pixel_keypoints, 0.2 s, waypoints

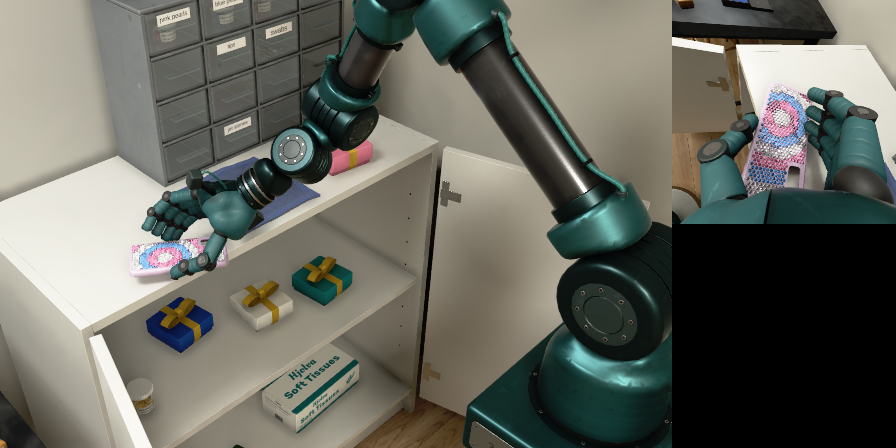R -250 36 1162, -81 55 21, -38 -76 52, 58, tips 0 -42 145, 35 34 147, 12 34 147, -12 34 147, -35 41 147. Camera 1542, 0 -82 -57

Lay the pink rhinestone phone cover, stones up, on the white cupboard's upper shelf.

R405466490350561490336505488t500501500i500500500m500500500r500500500l500494500
